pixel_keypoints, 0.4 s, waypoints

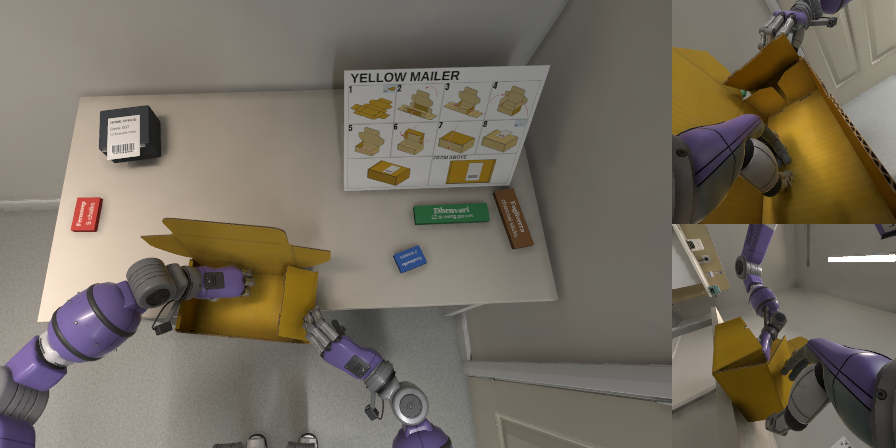R -26 203 819, -41 -57 71, -70 -31 -65, 61, tips 15 9 125, 21 85 125, 4 84 125, -13 85 121. L -229 154 901, -2 26 96, -99 16 -6, 11, tips 15 -35 122, 21 -59 123, 4 -63 124, -12 -66 122. Base. Camera 1721, 1 -32 -95

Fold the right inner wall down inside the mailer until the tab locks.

R504703501490641501463634506t500501500i500500501m500500500r501500501 L386593516390604513408600515t501506502i500494502m500499500r500501500 B500500500
